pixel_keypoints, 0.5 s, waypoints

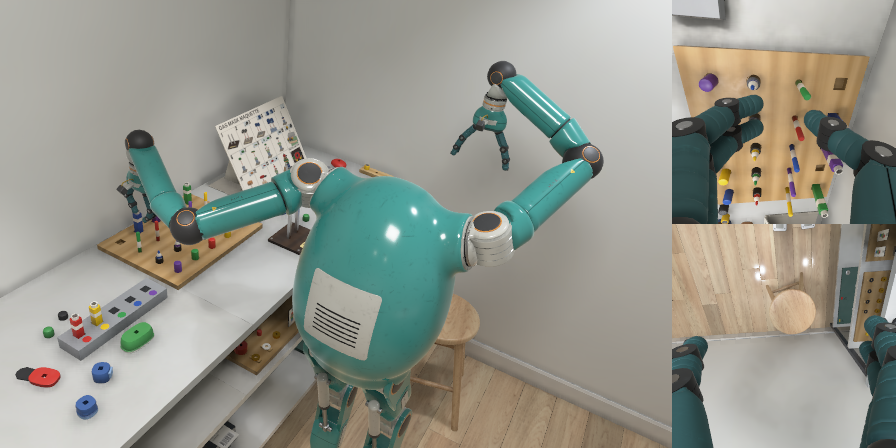R 404 -188 1572, -10 83 55, -85 -36 39, 126, tips 0 -75 146, 12 74 147, -12 74 147. L -571 -33 1646, -18 79 59, -85 -43 30, 34, tips 0 26 145, 12 -25 147, -12 -25 147. Base. Camera 1896, 9 -83 -55

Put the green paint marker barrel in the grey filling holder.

R653339500 L324406567316447565331460565t500500500i500500500m500500500 B500500500
